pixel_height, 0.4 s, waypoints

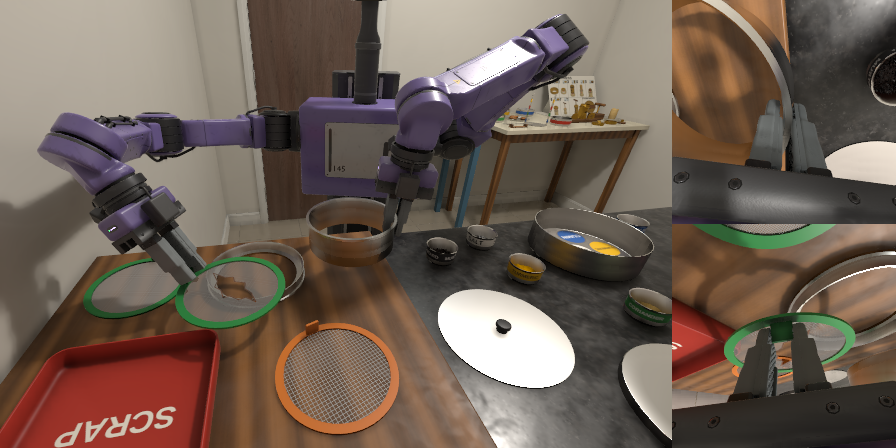R -218 302 393, 51 85 -10, 20 -1 98, 19. L 109 292 517, -12 99 1, 99 12 -8, 11. Base. Camera 370, 1 49 87, 100 -2 0

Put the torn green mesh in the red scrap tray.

R152301068499557500482 L391225079500500500490
